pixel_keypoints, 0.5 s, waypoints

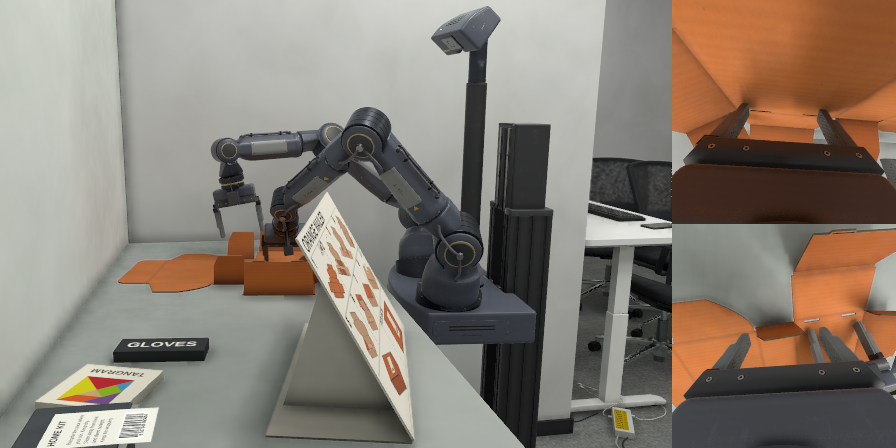R -262 16 1703, 17 97 19, 98 -18 0, 100. L -136 89 1681, -5 62 78, -100 0 -6, 99. Base. Camera 422, 1 -98 -19

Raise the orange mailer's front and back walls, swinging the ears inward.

R396456502386523502425513502 L450513503427553503474552503
